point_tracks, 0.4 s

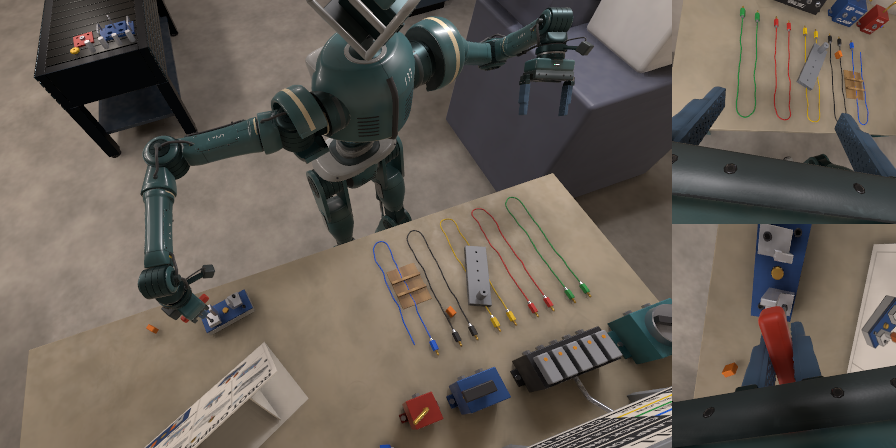R -348 222 922, 7 49 87, 79 50 -35, 16. L 536 -293 935, 0 97 23, -98 4 -21, 110. Base. Camera 1025, -7 -49 -87
0: (177.4, 294.9, 0.818)
1: (193.9, 306.1, 0.928)
2: (203.2, 314.2, 0.916)
10: (548.9, 59.8, 0.908)
11: (520.6, 109.2, 0.922)
12: (563.8, 110.2, 0.949)
base: (0.000, 0.000, 0.000)

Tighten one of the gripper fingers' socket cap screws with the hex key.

0: (177.4, 294.5, 0.819)
1: (197.5, 306.6, 0.927)
2: (199.4, 313.6, 0.917)
